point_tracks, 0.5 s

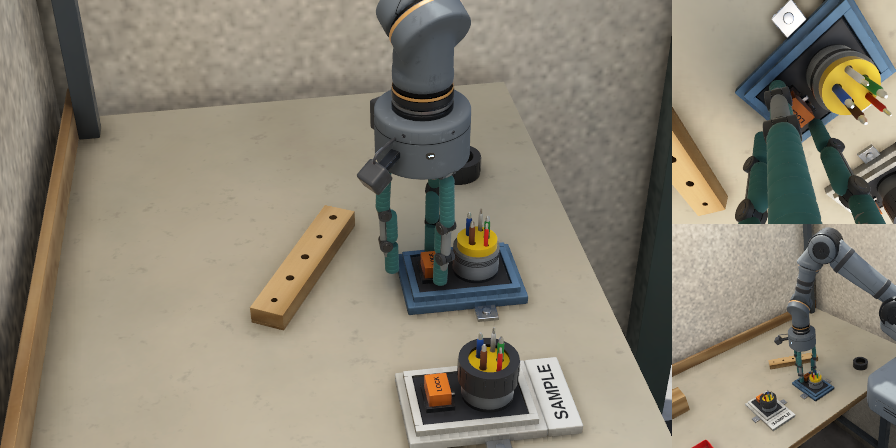R 96 39 1266, 4 81 59, 99 -9 6, 51. Camera 1677, -4 -81 -59
0: (421.0, 168.2, 1.196)
1: (389.3, 260.1, 1.264)
2: (451.0, 254.4, 1.268)

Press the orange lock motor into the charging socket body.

0: (421.2, 167.9, 1.196)
1: (406.7, 258.2, 1.265)
2: (434.0, 255.7, 1.267)
